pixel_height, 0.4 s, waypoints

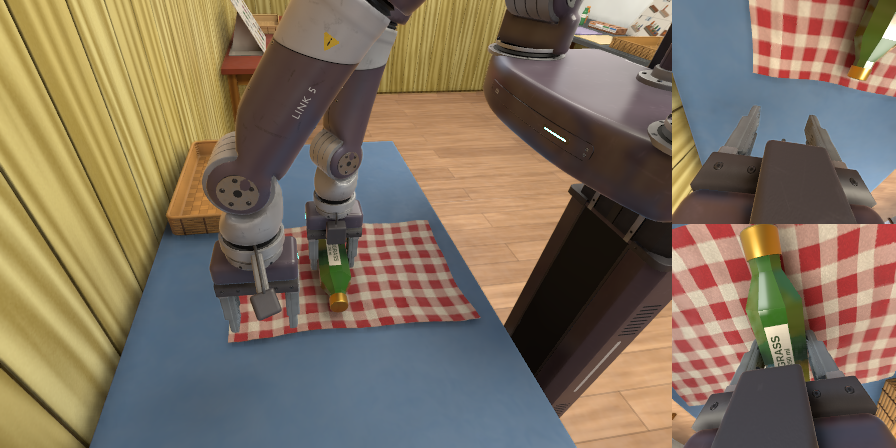R 5 481 490, -1 100 0, -99 -1 -12, 59. L -86 402 298, -1 100 0, 99 1 12, 65. Base. Camera 509, 2 63 78, 100 -3 0

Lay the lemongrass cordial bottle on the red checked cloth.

R331258029500500500490 L264316107
